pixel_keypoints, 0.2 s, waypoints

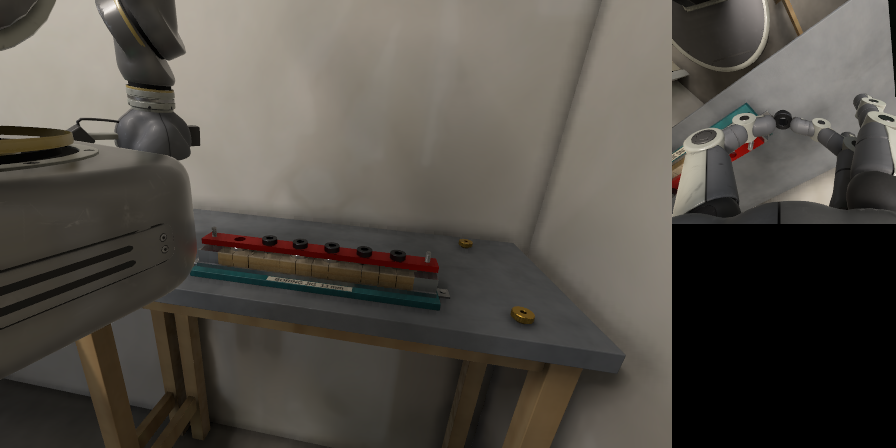R -294 -12 516, -15 90 42, -70 -39 59, 17, tips 0 -22 158, 30 99 175, 0 18 160, -30 98 175. Base. Camera 268, 5 -94 -33

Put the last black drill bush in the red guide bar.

R351377494357487506351479488t500506497i500500500m500492496r500500500 B500500500
